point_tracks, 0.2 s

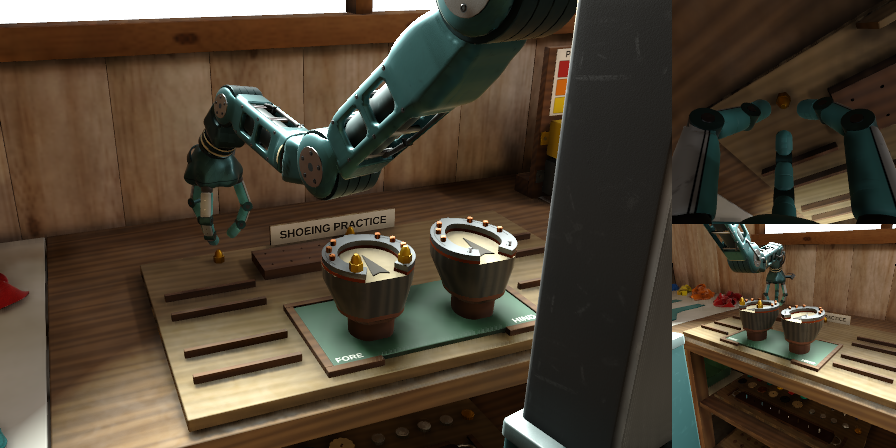R -208 13 1198, 0 93 38, 79 23 -57, 31, tips 0 -24 152, 21 12 152, -21 12 152. Base. Camera 1417, 0 -92 -38
0: (212.4, 165.2, 1.153)
1: (207.0, 227.0, 1.213)
2: (226.9, 234.0, 1.183)
3: (0.000, -0.024, 0.152)
4: (0.021, 0.012, 0.152)
5: (-0.021, 0.012, 0.152)
base: (0.000, 0.000, 0.000)

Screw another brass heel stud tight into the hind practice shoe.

0: (212.8, 167.5, 1.154)
1: (207.1, 229.0, 1.214)
2: (227.1, 236.1, 1.185)
